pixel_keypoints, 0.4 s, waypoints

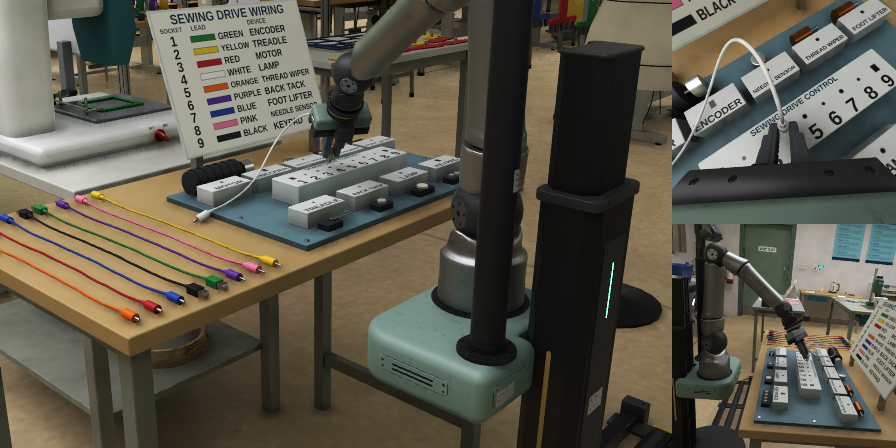R -10 -148 1698, -19 56 81, 95 -10 29, 12. Base. Camera 539, 1 -94 -34

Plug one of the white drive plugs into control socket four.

R506342504489401505500400503
